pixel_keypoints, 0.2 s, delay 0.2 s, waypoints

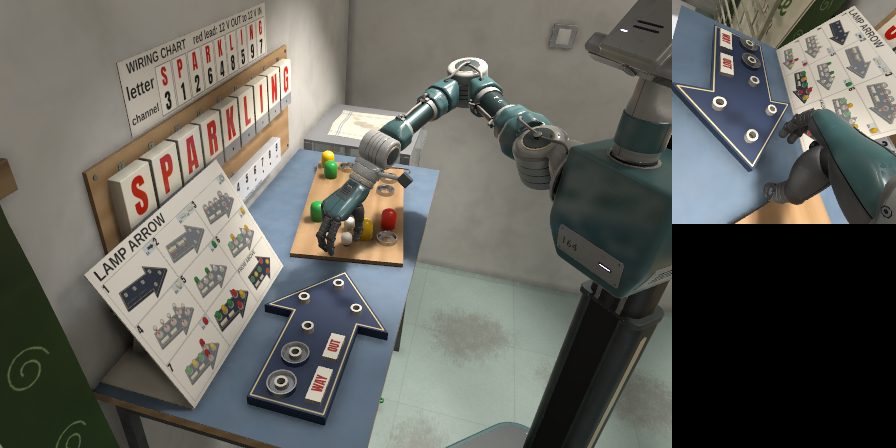R 16 41 1122, -4 84 54, -77 31 -55, 65, tips 15 7 125, 24 87 126, 6 87 125, -10 40 66, -21 39 60. Base. Camera 758, 3 -83 -55

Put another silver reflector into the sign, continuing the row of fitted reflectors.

R529410614538466608512484608t500500500i500500500m500500500r500500499l500500500 B500500500
